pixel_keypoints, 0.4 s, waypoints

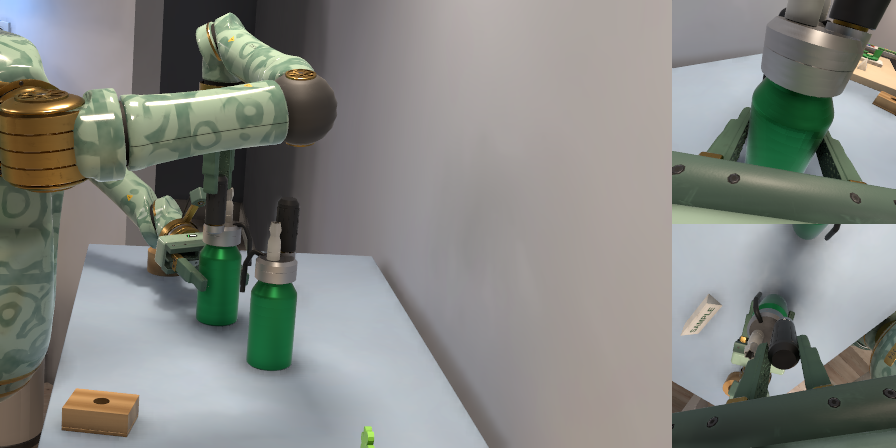R -179 -62 1660, -8 96 25, -41 20 -89, 30. L -179 87 1718, 56 43 -70, -80 8 -59, 65. Base. Camera 1457, 9 -96 -25

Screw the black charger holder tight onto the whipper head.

R387323500396440491369439510 L346531497366586500405577499
